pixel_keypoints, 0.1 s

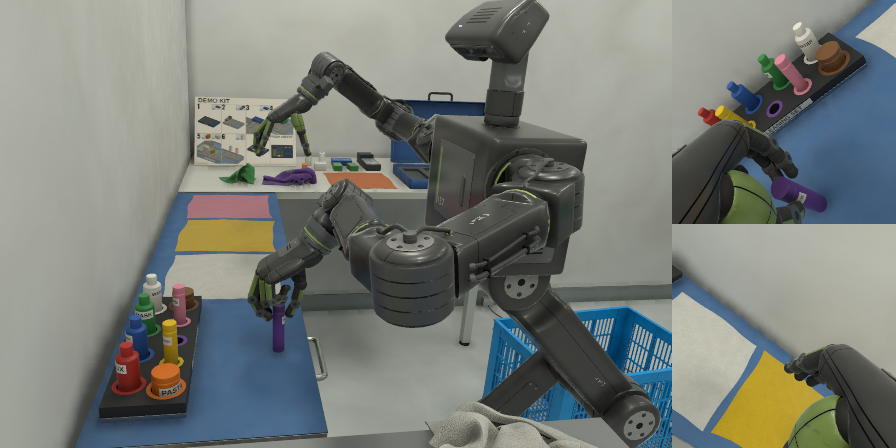R -127 -175 1325, -4 95 32, -98 1 -17, 96, tips 15 -12 123, 21 106 124, 4 106 125, -13 107 122, -28 104 102. L -98 148 939, -5 95 31, 98 0 18, 21, tips 15 -29 124, 24 -65 126, 7 -65 125, -10 -40 66, -21 -39 60. Base. Camera 1321, 5 -95 -32

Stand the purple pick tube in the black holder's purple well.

R448315500 L444530500452627499432628501t500497500i500506500m500505500r500500500l501500500 B500500500
